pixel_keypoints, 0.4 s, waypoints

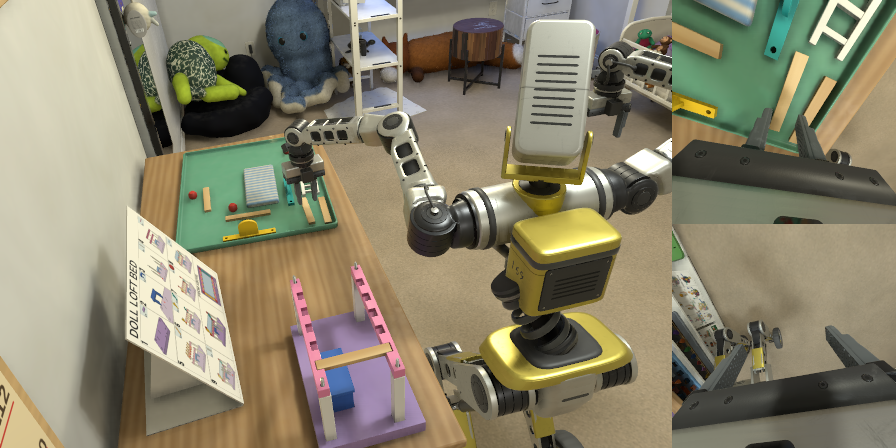R 679 -230 1380, 8 80 60, 97 -19 13, 110. L -84 -76 1534, 8 80 59, 93 -27 24, 34. Base. Camera 913, -8 -80 -60

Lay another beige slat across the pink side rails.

R768303500 L465410515478460513461466516 B500500500
